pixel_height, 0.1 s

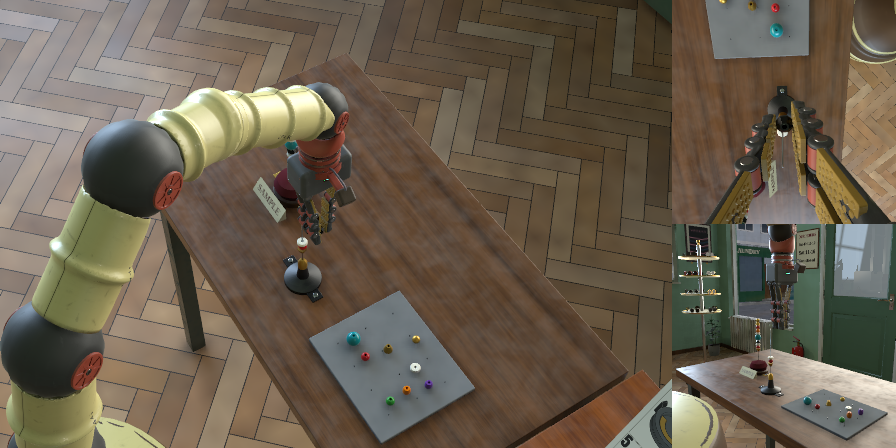R -6 1352 991, 0 100 -1, -85 -1 -53, 16. Camera 1602, 1 81 59, 100 -2 0

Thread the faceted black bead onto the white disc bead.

R306202260500491500485
